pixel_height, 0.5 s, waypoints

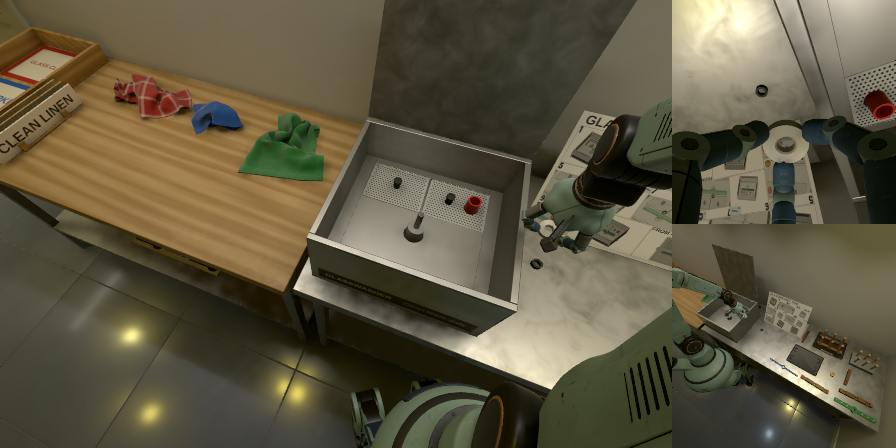R 402 509 309, 20 96 18, -27 -12 95, 30, tips 0 -22 146, 21 12 146, -20 11 146. Base. Head -8 58. Camera 736, 0 85 53, 100 0 0

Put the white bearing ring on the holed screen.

R446195230488495521485t500510496i488493494m513493494 B500500500
